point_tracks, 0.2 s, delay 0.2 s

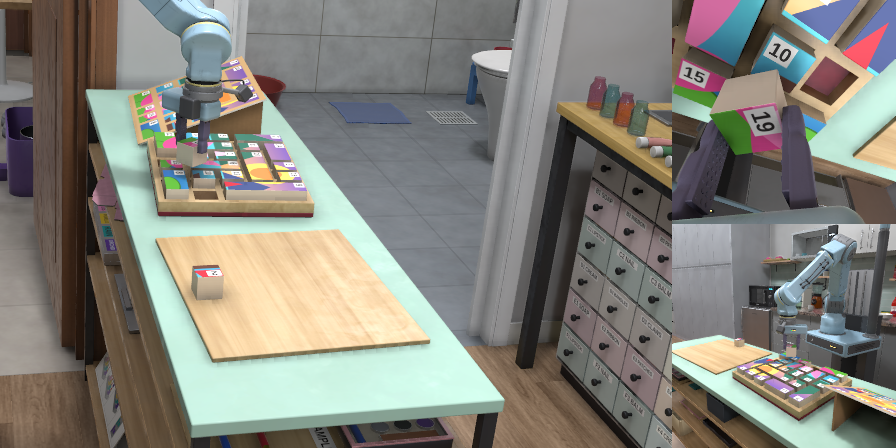R -240 -139 1976, -10 92 38, 82 29 -49, 38. Base. Camera 763, 10 -92 -39
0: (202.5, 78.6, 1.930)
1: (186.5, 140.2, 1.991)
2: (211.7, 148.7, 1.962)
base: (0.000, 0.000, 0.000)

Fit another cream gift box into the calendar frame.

0: (188.0, 65.5, 2.000)
1: (170.5, 128.0, 2.045)
2: (199.3, 130.7, 2.047)
